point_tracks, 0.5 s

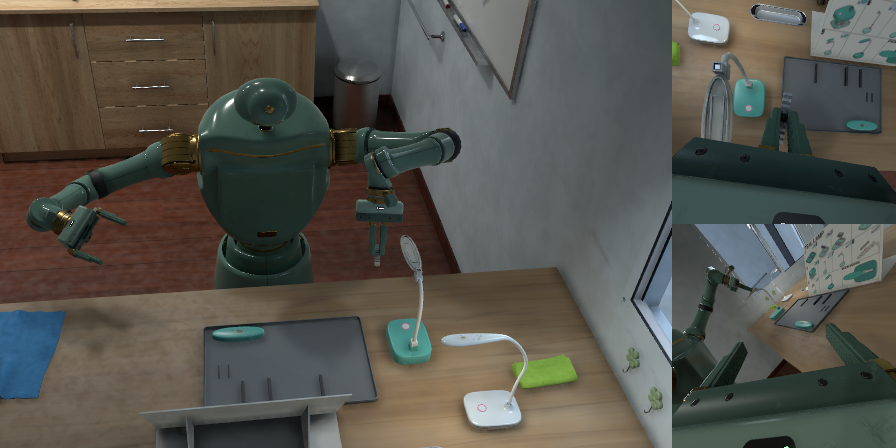R -588 44 1952, 92 33 -22, -40 83 -40, 110. L 101 64 1838, -4 99 14, -100 -4 -3, 11. Base. Camera 1494, 5 -77 -63
0: (70.0, 224.8, 1.979)
1: (121.5, 219.5, 1.978)
2: (95.6, 261.3, 1.926)
10: (378.7, 200.5, 1.821)
11: (369.9, 249.0, 1.838)
12: (382.6, 249.4, 1.839)
base: (0.000, 0.000, 0.000)

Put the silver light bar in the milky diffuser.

10: (399.9, 191.2, 1.823)
11: (397.8, 240.2, 1.840)
12: (405.8, 239.5, 1.843)
